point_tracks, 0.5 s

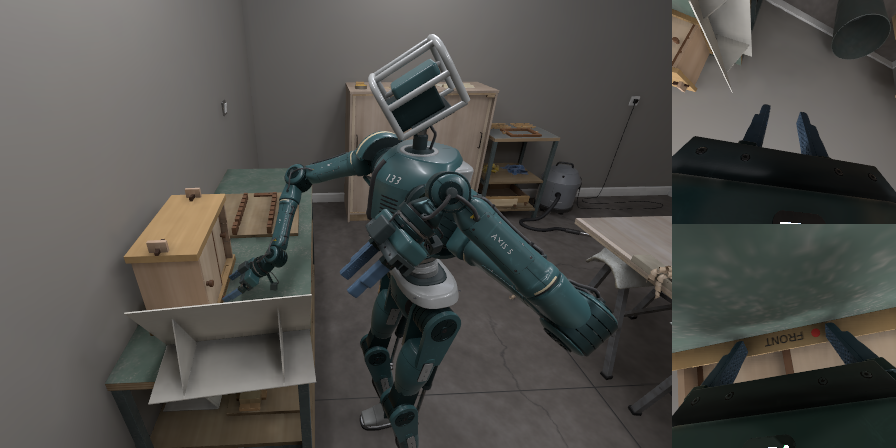R -370 221 1281, -81 53 24, 7 49 -87, 110. L 27 93 608, -70 69 20, 24 48 -85, 38. Base. Camera 840, 0 -87 -49
0: (255.2, 269.0, 1.252)
1: (232.5, 274.9, 1.337)
2: (225.7, 298.7, 1.225)
10: (404.4, 229.4, 0.585)
11: (356.4, 290.2, 0.583)
12: (346.8, 268.9, 0.633)
base: (0.000, 0.000, 0.000)

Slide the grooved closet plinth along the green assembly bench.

0: (251.5, 268.9, 1.251)
1: (228.9, 274.3, 1.337)
2: (221.3, 298.1, 1.224)
10: (403.5, 229.5, 0.585)
11: (355.6, 290.4, 0.583)
12: (346.0, 269.0, 0.633)
